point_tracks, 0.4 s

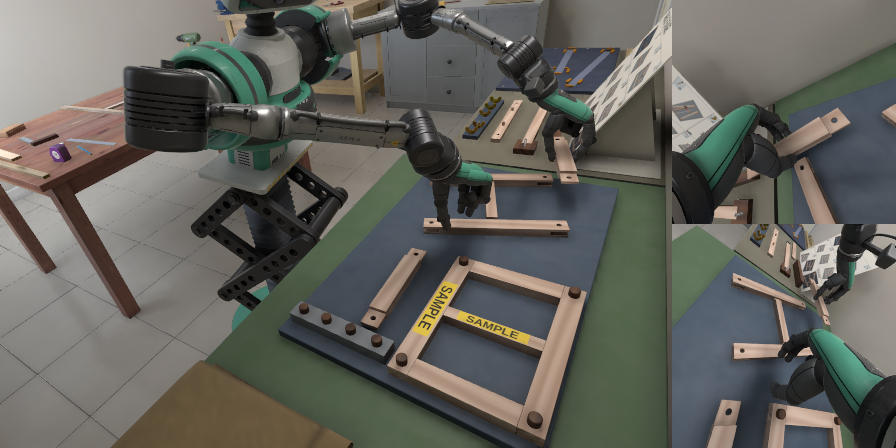R 216 -15 742, 17 82 55, 73 -48 49, 41, tips 15 18 124, 23 75 126, 7 75 126, -10 40 66, -21 39 60. L 471 -144 851, 14 82 56, -95 -4 30, 24, tips 15 -26 124, 24 -64 126, 6 -65 125, -10 -43 56, -22 -42 51. Base. Camera 519, -13 -82 -56
0: (454.7, 153.7, 0.676)
1: (445.0, 222.6, 0.728)
2: (465.1, 206.6, 0.757)
3: (0.015, 0.018, 0.124)
4: (0.023, 0.075, 0.126)
5: (0.007, 0.075, 0.126)
6: (-0.010, 0.040, 0.066)
7: (-0.021, 0.039, 0.060)
10: (574.6, 95.5, 0.784)
11: (551.8, 153.2, 0.857)
12: (575.7, 153.1, 0.844)
13: (0.015, -0.026, 0.124)
14: (0.024, -0.064, 0.126)
15: (0.006, -0.065, 0.125)
16: (-0.010, -0.043, 0.056)
17: (-0.022, -0.042, 0.051)
base: (0.000, 0.000, 0.000)

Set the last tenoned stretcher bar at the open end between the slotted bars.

0: (438.1, 163.5, 0.656)
1: (424.7, 231.5, 0.714)
2: (453.8, 219.2, 0.730)
4: (0.023, 0.074, 0.126)
7: (-0.021, 0.039, 0.059)
10: (574.5, 95.4, 0.783)
11: (555.7, 153.0, 0.855)
12: (571.5, 152.9, 0.846)
13: (0.018, -0.055, 0.114)
14: (0.021, -0.047, 0.120)
15: (0.005, -0.052, 0.119)
16: (-0.010, -0.043, 0.055)
